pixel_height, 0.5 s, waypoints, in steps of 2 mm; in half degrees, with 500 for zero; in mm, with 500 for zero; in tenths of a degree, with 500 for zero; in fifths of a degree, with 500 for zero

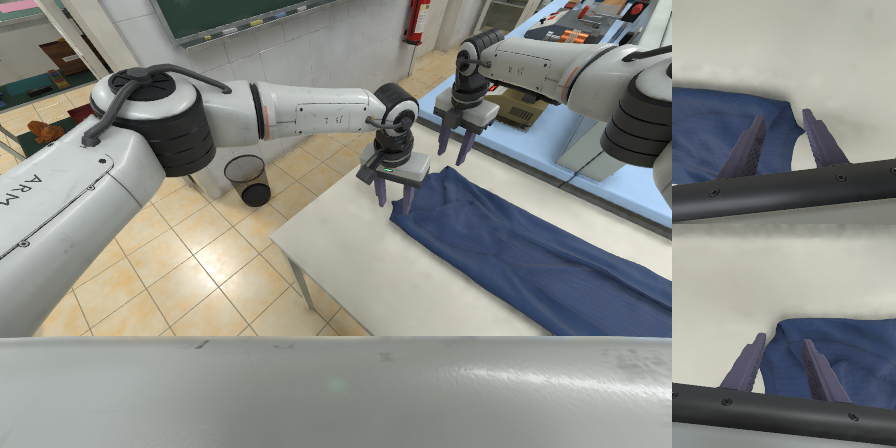R 328 427 514, 23 97 7, 59 -8 -81, 51. L 147 447 349, 23 97 4, -83 17 53, 52. Base. Head 0 57. Camera 1314, 0 84 55, 100 0 0

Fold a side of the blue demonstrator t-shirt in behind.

R445164418503495495500 L393211418502510500500 B500500500
